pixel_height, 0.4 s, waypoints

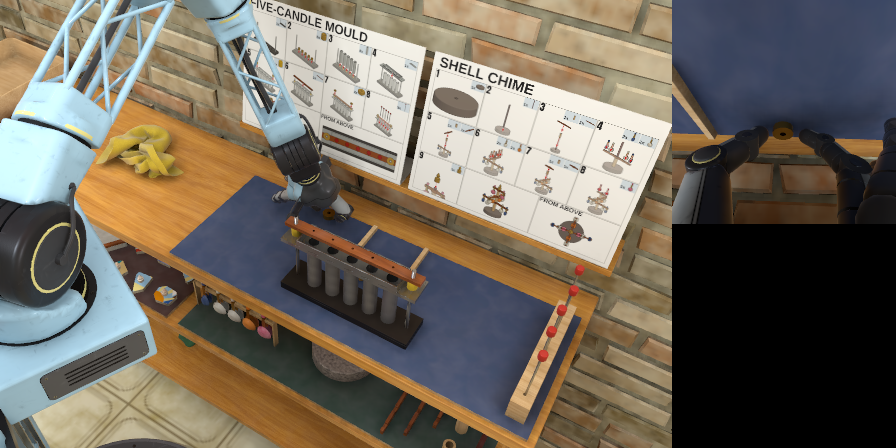R -6 1040 1116, 23 91 35, -84 0 55, 40, tips 0 -33 176, 30 125 157, 0 31 178, -30 125 156. Camera 1078, 1 70 72, 100 -1 0

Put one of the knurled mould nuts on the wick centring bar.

R326211034499501500497t500503500i500500500m500497500r500501499
